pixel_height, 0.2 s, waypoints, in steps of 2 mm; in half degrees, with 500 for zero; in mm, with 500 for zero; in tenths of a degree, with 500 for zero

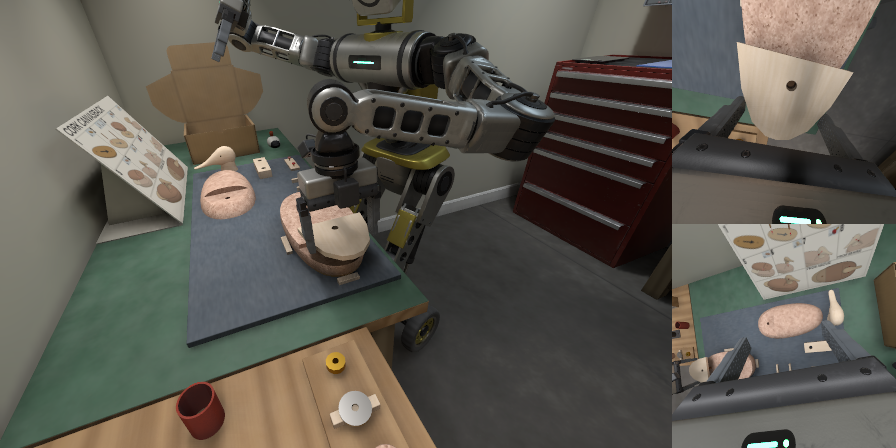R -299 36 881, -38 86 -33, -42 16 89, 99. L -6 295 424, 3 100 -1, 93 -2 36, 101. Base. Camera 1197, -3 54 84, 100 6 0

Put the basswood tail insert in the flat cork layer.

R217052581 L342236449500500500497
